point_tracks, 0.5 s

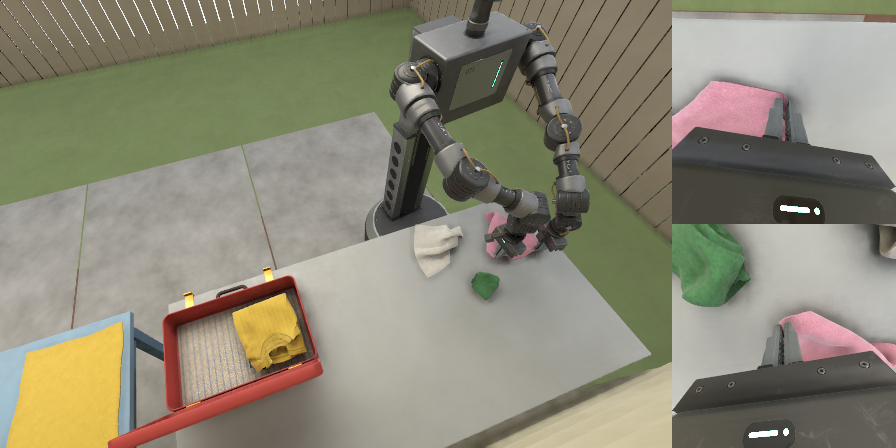R 602 112 1230, 3 57 82, -36 -76 54, 4. L 785 95 1283, 3 57 82, 12 81 -57, 6. Base. Camera 1146, -3 -57 -82
0: (510.4, 235.8, 1.132)
1: (499.4, 255.9, 1.224)
2: (495.4, 250.8, 1.237)
10: (553.9, 230.5, 1.185)
11: (539.6, 250.6, 1.276)
12: (536.4, 244.8, 1.290)
base: (0.000, 0.000, 0.000)

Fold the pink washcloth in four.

0: (510.6, 236.0, 1.132)
1: (499.2, 255.7, 1.225)
2: (495.8, 251.2, 1.236)
10: (552.8, 229.7, 1.190)
11: (538.4, 249.2, 1.282)
12: (535.9, 244.6, 1.294)
